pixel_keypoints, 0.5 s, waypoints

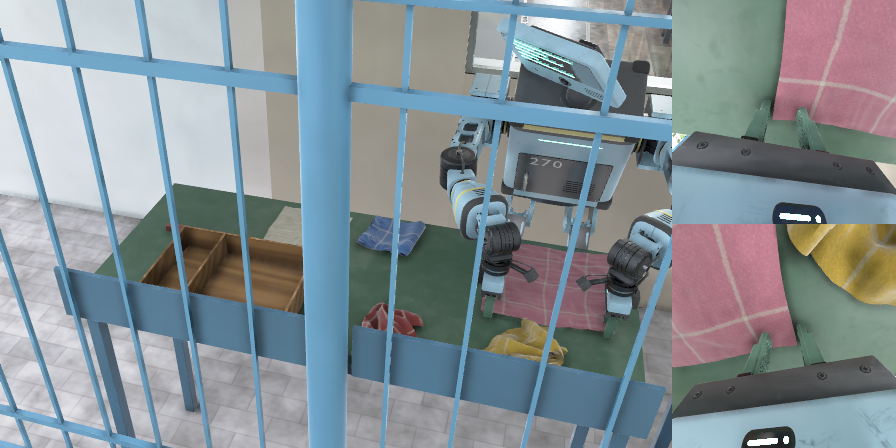R 373 200 1728, 0 80 60, -27 58 -77, 36. L 642 241 1670, 1 80 60, 27 -58 77, 36. Base. Camera 1170, 0 -82 -58

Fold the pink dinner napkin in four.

R657566503652612500651629506 L780595503768642500769660506 B500500500
